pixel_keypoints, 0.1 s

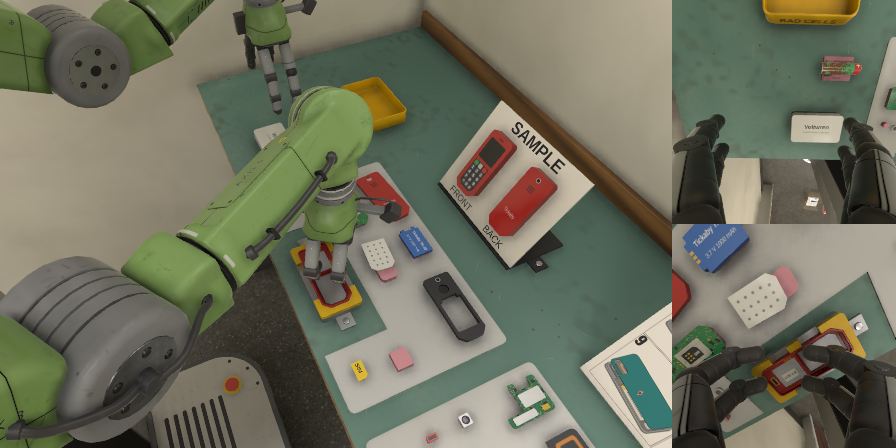R -5 49 698, 1 62 79, -17 77 -61, 37, tips 18 -26 131, 18 26 131, -18 26 131, -18 -26 131. L -115 -261 843, 1 62 79, 41 71 -57, 126, tips 18 74 147, 18 -74 147, -18 -74 147, -18 74 147. Base. Camera 605, -1 -62 -79

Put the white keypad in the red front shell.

R503466502509523501496566503t500500500i500500500m500500500r500500500 L428190500450319500424255500 B500500500
